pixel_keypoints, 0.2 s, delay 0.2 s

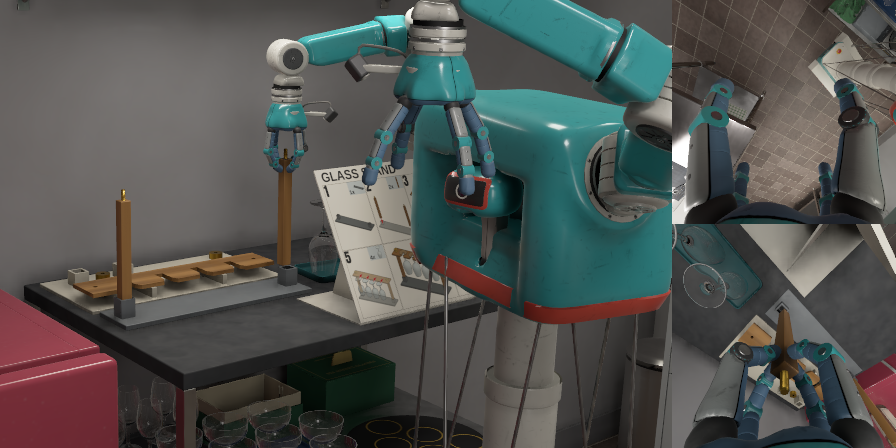R -99 -113 2206, -3 97 22, -77 12 -63, 14, tips 0 -13 121, 14 0 121, 0 14 121, -13 0 121. L 102 -57 1204, -3 97 23, -43 -22 87, 126, tips 0 73 123, 73 0 123, 0 -73 123, -73 0 123. Base. Camera 656, 3 -97 -23

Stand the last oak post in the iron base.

R453327502456416500448417504t500516490i475501483m501475484r526501481 L599253500 B500500500
